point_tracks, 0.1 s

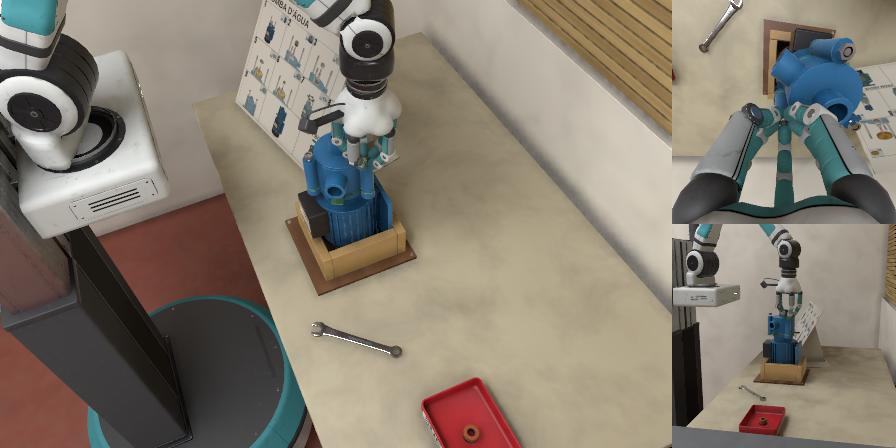R 49 -111 973, 3 58 81, 43 -74 51, 11, tips 0 -13 147, 12 -5 147, 8 10 147, -7 12 147, -14 -4 148. Base. Camera 973, -8 -62 -78
0: (365.4, 100.7, 0.876)
1: (360.9, 161.8, 0.965)
2: (368.4, 149.1, 0.981)
3: (0.000, -0.013, 0.147)
4: (0.012, -0.005, 0.147)
5: (0.008, 0.010, 0.147)
6: (-0.007, 0.012, 0.147)
7: (-0.014, -0.004, 0.148)
base: (0.000, 0.000, 0.000)

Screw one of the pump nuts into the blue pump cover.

0: (365.9, 101.6, 0.877)
1: (360.0, 159.1, 0.971)
2: (369.4, 153.3, 0.978)
3: (0.000, -0.011, 0.146)
4: (0.011, -0.004, 0.145)
5: (0.007, 0.010, 0.146)
6: (-0.007, 0.009, 0.146)
7: (-0.009, -0.004, 0.146)
